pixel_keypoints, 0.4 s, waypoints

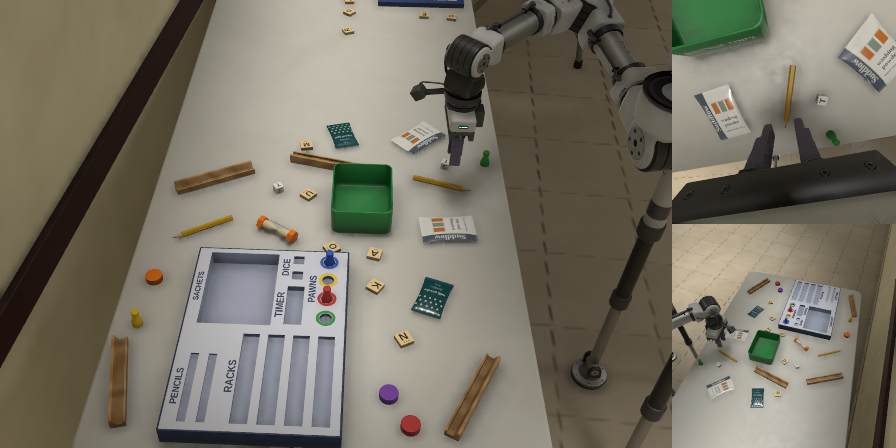R 238 -141 1549, -1 73 69, 2 -69 73, 29. Base. Camera 1056, 1 -73 -69

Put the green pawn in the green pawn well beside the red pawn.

R657303553651384553648366549 B500500500
